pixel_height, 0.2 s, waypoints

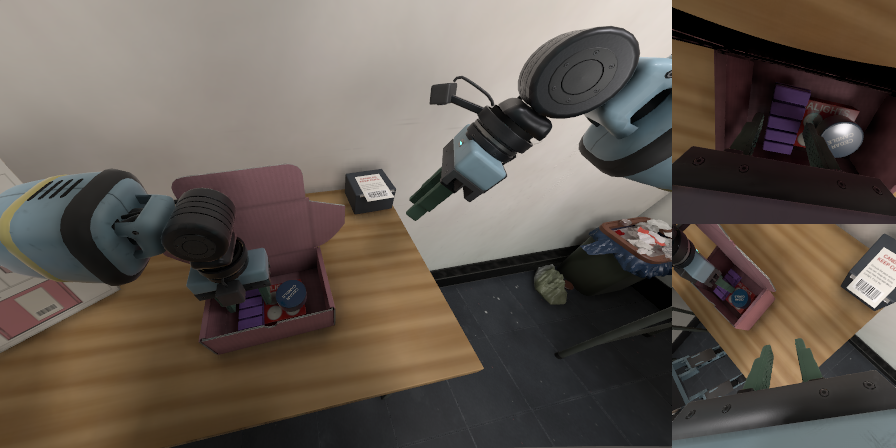R 133 239 277, -46 88 8, 36 10 93, 32. L -165 409 193, 0 100 0, 97 0 24, 55. Base. Head -1 46. Camera 455, 0 72 70, 100 0 0

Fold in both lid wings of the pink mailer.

R416204216 L242291083501501500500 B500500500 E500500
